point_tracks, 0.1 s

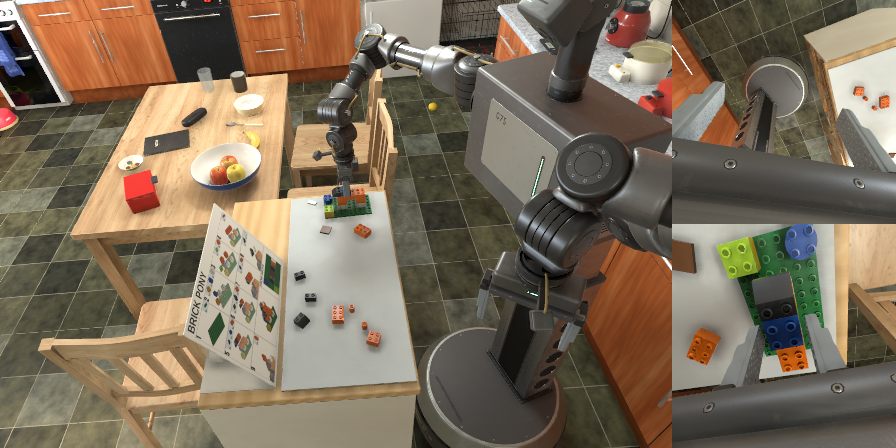R 34 -118 1537, 8 72 69, -8 -69 72, 41. L 282 153 697, 8 71 70, -85 -31 42, 110. Base. Camera 1078, -8 -71 -69
0: (342.6, 158.3, 1.455)
1: (345.9, 193.5, 1.515)
2: (344.3, 181.9, 1.560)
10: (539.1, 273.5, 0.613)
11: (478.9, 307.3, 0.724)
12: (566.8, 341.8, 0.670)
base: (0.000, 0.000, 0.000)

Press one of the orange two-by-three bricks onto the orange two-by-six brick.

0: (342.3, 155.8, 1.448)
1: (345.7, 191.2, 1.508)
2: (344.0, 179.7, 1.553)
10: (538.7, 273.5, 0.614)
11: (478.6, 307.3, 0.724)
12: (566.5, 341.7, 0.670)
